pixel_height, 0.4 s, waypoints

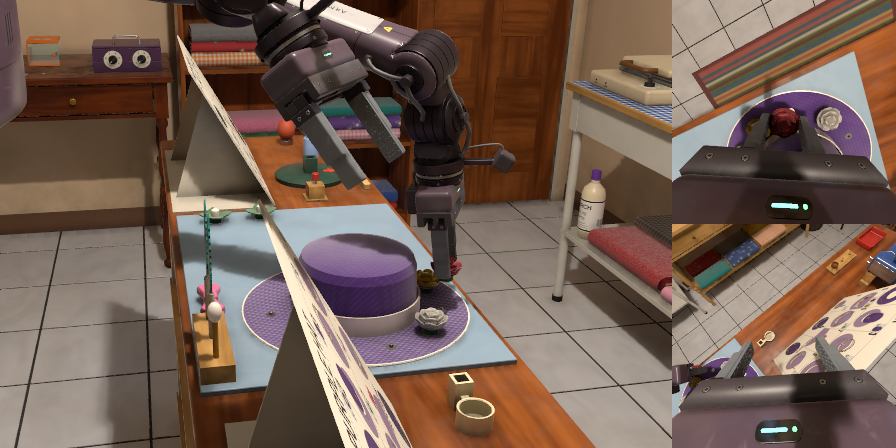R 39 233 779, 58 77 -28, -43 0 -90, 89. L 163 467 1073, 13 99 -3, -29 1 -96, 41. Base. Camera 546, 1 36 93, 100 -2 0

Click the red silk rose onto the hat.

R370158314500500500500 L440280056500500500490 B500500500
